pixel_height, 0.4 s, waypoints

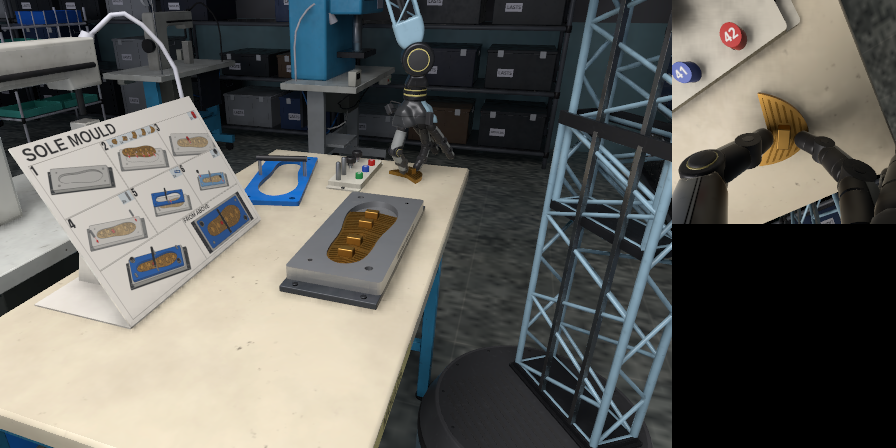R 204 419 1309, 0 100 0, 81 0 59, 24, tips 0 -25 175, 30 125 157, 0 23 178, -30 124 157. Camera 454, 0 42 91, 100 0 0

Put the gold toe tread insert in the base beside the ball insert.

R410164033500500500499t500501500i500500501m500499500r500500500
